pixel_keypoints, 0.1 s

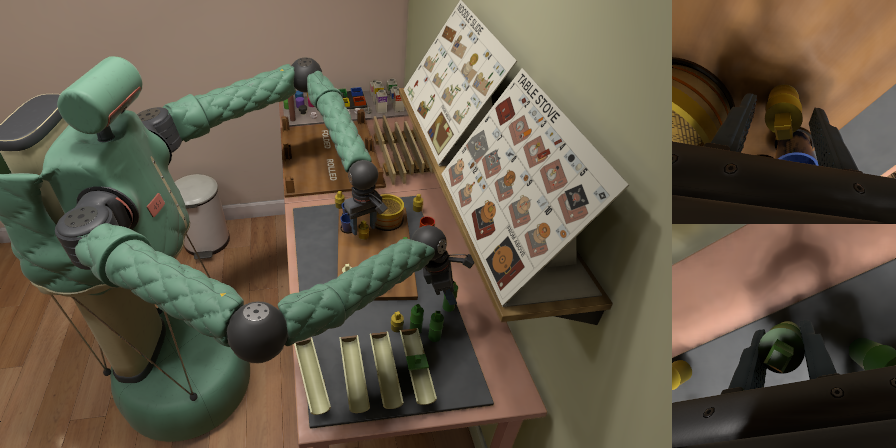R 316 194 1385, 41 70 58, -8 66 -74, 32. L 89 12 1628, 4 75 66, -90 31 -29, 54. Camera 1155, -4 -75 -66

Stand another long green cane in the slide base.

R592543495605580489605589506 L524447489
